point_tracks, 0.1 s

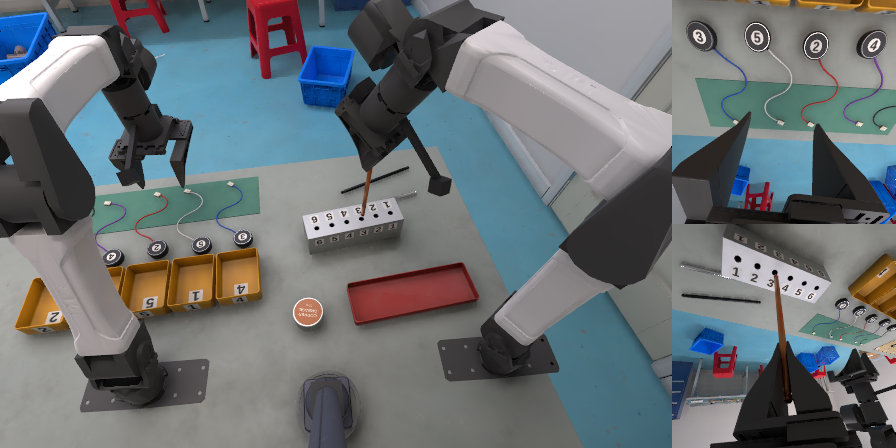R 55 -98 586, -37 25 89, -65 61 -45, 7. L -339 -80 683, 0 55 84, -100 1 -1, 75. Camera 635, 0 -58 -81
0: (408.6, 128.5, 0.479)
1: (373.1, 159.8, 0.592)
2: (363.3, 168.4, 0.580)
10: (130.8, 134.8, 0.583)
11: (135.9, 182.1, 0.682)
12: (185.1, 181.4, 0.684)

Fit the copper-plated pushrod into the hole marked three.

0: (404.2, 129.0, 0.487)
1: (369.7, 162.1, 0.598)
2: (362.4, 168.4, 0.589)
10: (130.8, 134.8, 0.583)
11: (135.9, 182.1, 0.682)
12: (185.2, 181.4, 0.684)
